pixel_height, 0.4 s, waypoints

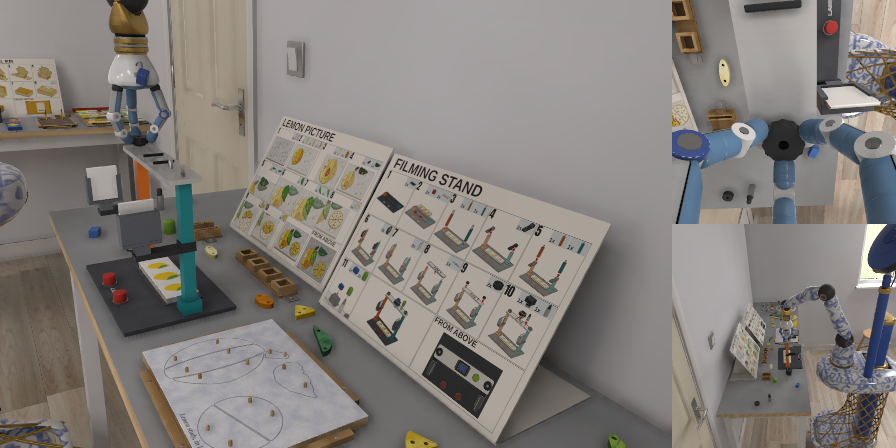R -368 210 1063, 1 100 -1, -100 1 2, 29, tips 0 -23 146, 19 11 146, -19 11 146. Base. Camera 476, 1 33 94, 100 -4 0

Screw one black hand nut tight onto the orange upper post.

R138134266500500500507t500496500i503502501m497501500 B500500500
